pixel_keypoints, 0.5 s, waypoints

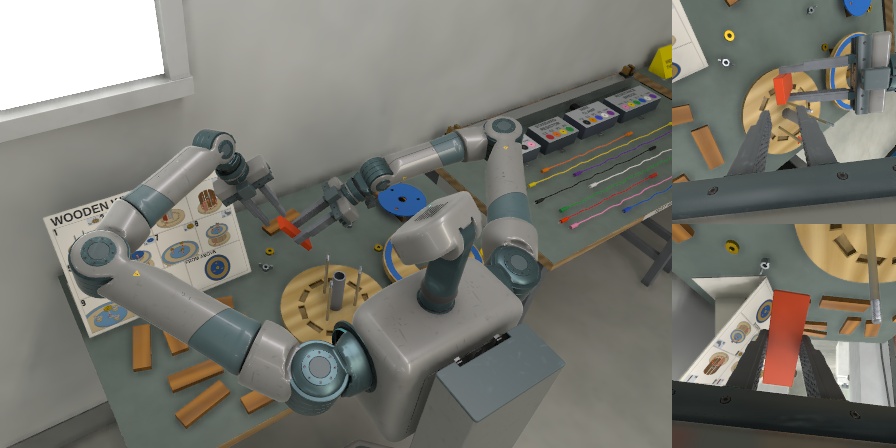R -103 21 1515, -80 56 22, 29 68 -67, 41. L -153 -21 1414, 41 55 73, 86 -49 -11, 35. Base. Camera 2115, 8 -72 -69

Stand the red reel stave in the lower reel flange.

R497477485454503474459522479 L412442500446478500427494500 B500500500
